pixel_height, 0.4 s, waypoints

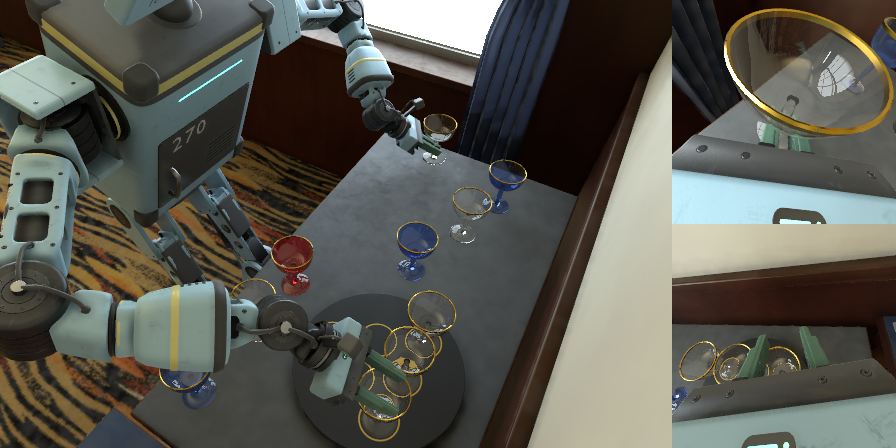R 86 694 292, 79 56 -24, -29 0 -96, 44. L 292 869 1085, 84 54 -4, -4 -2 -100, 12. Base. Camera 920, 0 74 67, 100 0 0

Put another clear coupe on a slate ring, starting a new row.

R391391226 L422153137500532500496 B500500500
